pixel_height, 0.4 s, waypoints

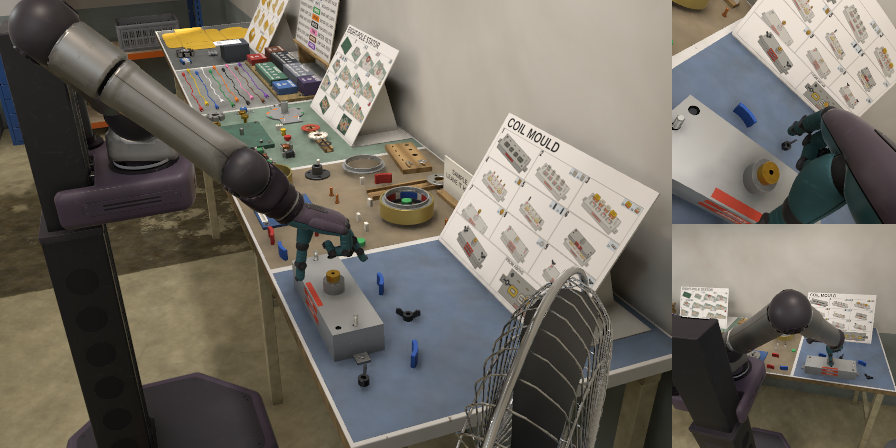R -31 600 1001, 12 99 -5, 94 -10 32, 71, tips 15 -11 123, 15 105 124, 6 43 75, -10 41 66, -22 39 60. Base. Camera 706, -2 46 89, 100 4 0

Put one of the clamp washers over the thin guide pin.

R337247118500497500467t501524488i500477491m500500500r500500500l501500500
